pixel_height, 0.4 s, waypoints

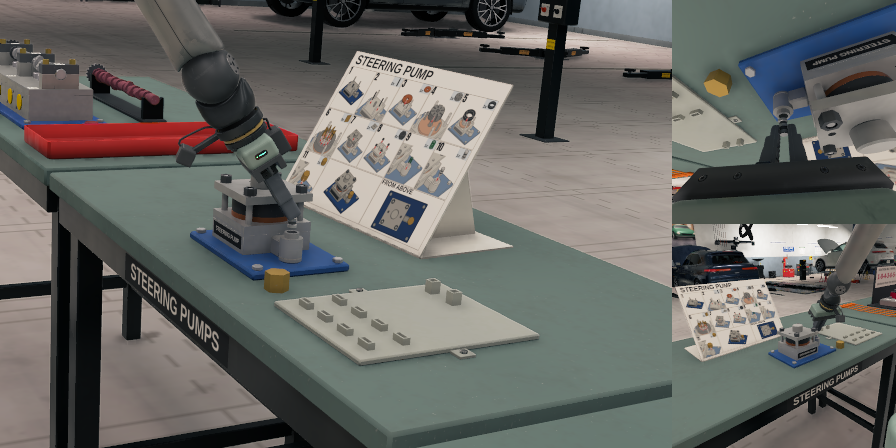R -39 378 1522, 53 84 15, -28 0 96, 11. Base. Camera 460, 2 25 97, 100 -7 0

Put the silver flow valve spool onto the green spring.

R289213075500500500489 B500501500
